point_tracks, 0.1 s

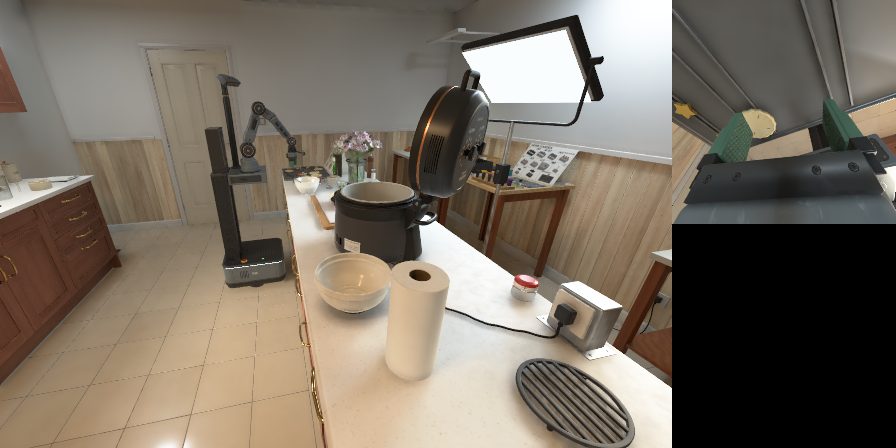R -357 -494 2331, 1 92 39, -8 39 -92, 87. Base. Camera 545, -1 -92 -40
0: (291.0, 148.9, 2.283)
1: (293.5, 162.4, 2.380)
2: (290.6, 165.0, 2.282)
base: (0.000, 0.000, 0.000)

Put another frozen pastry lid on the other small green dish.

0: (288.4, 150.0, 2.325)
1: (290.4, 163.2, 2.422)
2: (288.7, 165.7, 2.323)
